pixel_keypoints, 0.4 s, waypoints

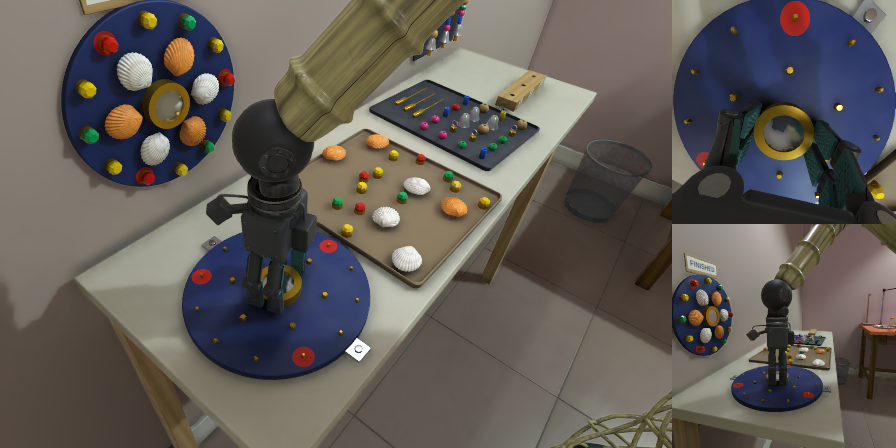R -83 80 626, -7 73 68, 34 -62 70, 65. Base. Camera 523, 6 -73 -69

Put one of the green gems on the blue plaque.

R439485494426618486456543503 B500500500
